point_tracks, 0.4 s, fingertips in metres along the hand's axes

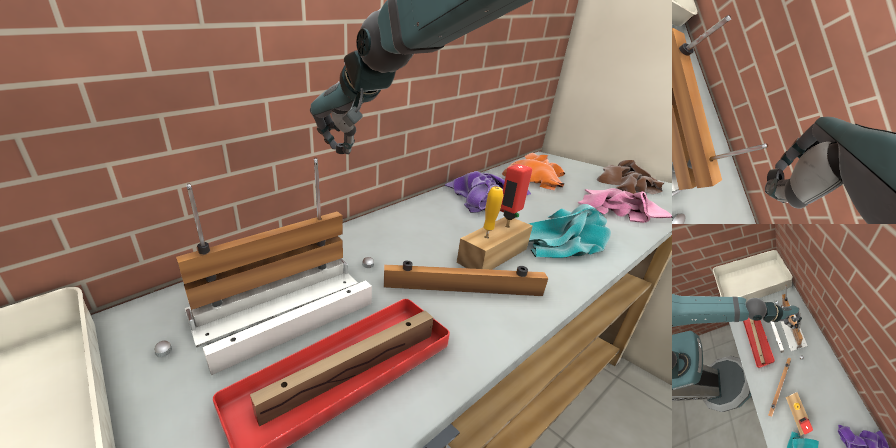R 6 -148 685, 18 59 78, -79 -39 48, 7, tips 15 30 124, 15 60 126, 6 45 63. Base. Camera 527, -3 -88 -48
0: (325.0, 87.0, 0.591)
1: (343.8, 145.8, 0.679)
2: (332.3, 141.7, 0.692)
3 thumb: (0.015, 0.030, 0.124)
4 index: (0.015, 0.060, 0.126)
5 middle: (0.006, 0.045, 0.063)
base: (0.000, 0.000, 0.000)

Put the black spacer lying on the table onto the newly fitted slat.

0: (294.6, 81.9, 0.591)
1: (319.4, 135.3, 0.687)
2: (310.0, 134.0, 0.695)
3 thumb: (0.016, 0.040, 0.122)
4 index: (0.017, 0.051, 0.123)
